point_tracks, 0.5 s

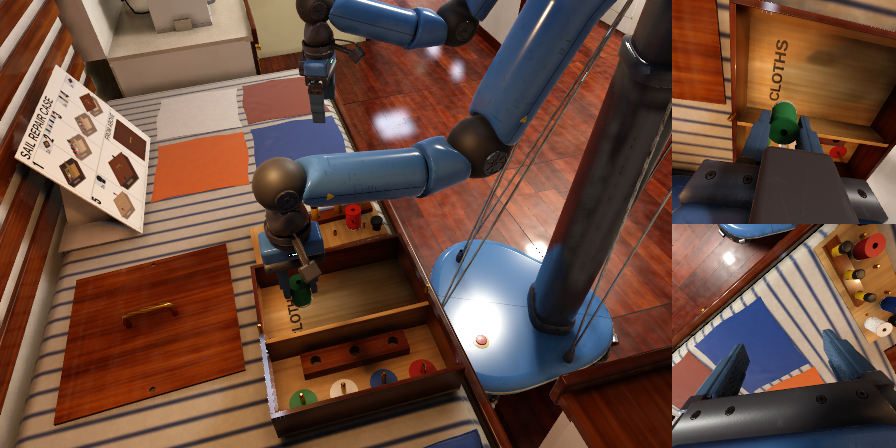R -27 -275 1066, 7 71 70, -21 69 -69, 94. L -62 105 784, 6 71 70, 97 -20 12, 35. Base. Camera 1484, -7 -71 -70
0: (318.6, 54.2, 0.982)
1: (328.6, 92.1, 1.105)
2: (317.5, 117.6, 1.026)
10: (289.0, 236.1, 0.700)
11: (314.2, 281.3, 0.787)
12: (282.7, 288.3, 0.780)
base: (0.000, 0.000, 0.000)

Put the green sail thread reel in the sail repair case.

10: (282.7, 287.4, 0.633)
11: (309.7, 331.1, 0.720)
12: (277.6, 338.7, 0.714)
